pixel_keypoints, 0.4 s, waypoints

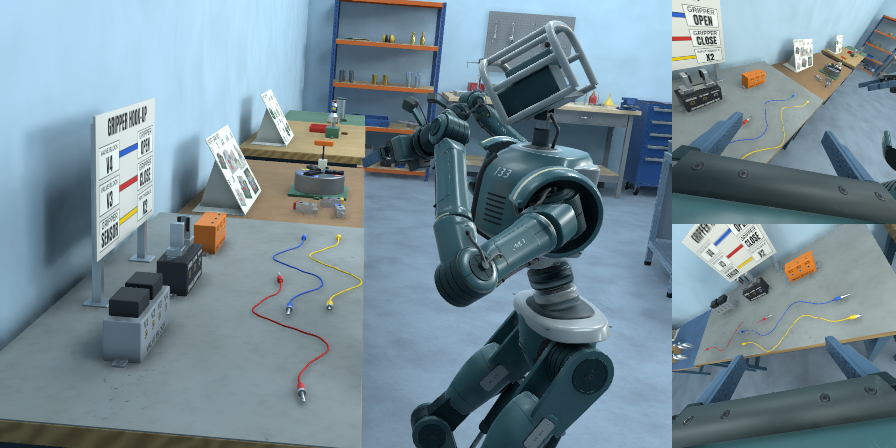R 221 -209 2027, -76 62 -18, -15 9 98, 110. L 118 -138 1583, -46 16 87, 86 -13 48, 110. Base. Camera 608, 7 -96 -25

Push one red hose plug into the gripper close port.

R611346500 L586381500579398500529406500 B561488459
